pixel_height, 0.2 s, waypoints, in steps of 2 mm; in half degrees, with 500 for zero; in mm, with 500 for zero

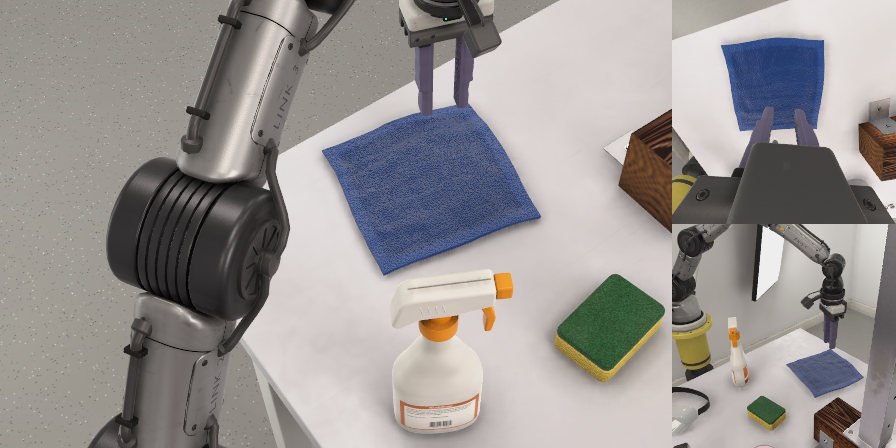R 56 764 715, -1 100 -1, 97 1 23, 26. Camera 1645, -6 81 59, 100 7 0

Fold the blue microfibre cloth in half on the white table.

R479110423500491499500
